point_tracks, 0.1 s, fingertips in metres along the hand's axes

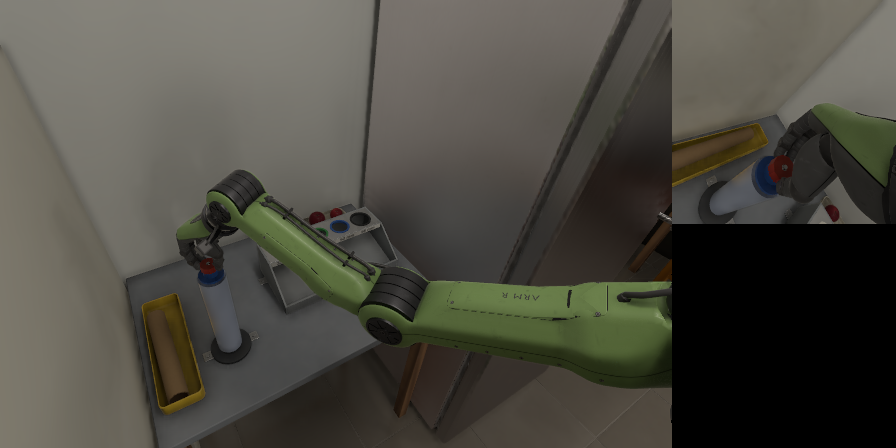R -249 78 718, 0 73 68, -88 -32 34, 22, tips 6 28 123, 24 63 125, 7 66 125, -10 42 56. Base. Camera 813, 2 -77 -64
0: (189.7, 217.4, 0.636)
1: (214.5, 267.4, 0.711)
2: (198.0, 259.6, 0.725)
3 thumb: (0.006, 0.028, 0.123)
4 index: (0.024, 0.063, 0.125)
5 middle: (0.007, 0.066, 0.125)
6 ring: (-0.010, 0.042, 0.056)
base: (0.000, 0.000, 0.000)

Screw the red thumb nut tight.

0: (194.9, 213.3, 0.644)
1: (211.6, 265.6, 0.713)
2: (202.5, 259.6, 0.725)
3 thumb: (0.024, 0.066, 0.106)
4 index: (0.021, 0.047, 0.118)
5 middle: (0.005, 0.048, 0.117)
